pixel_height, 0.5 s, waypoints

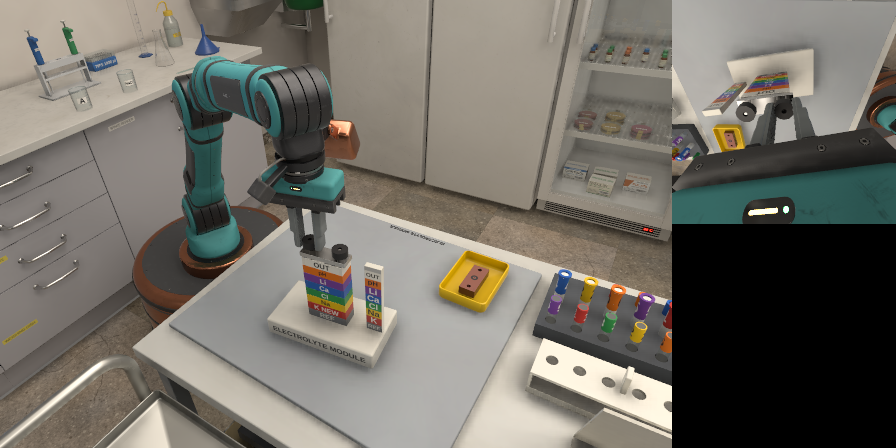R -71 450 595, -1 100 0, -93 0 37, 23. Camera 649, -4 58 81, 100 7 0

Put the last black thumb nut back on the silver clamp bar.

R309239199500631499477
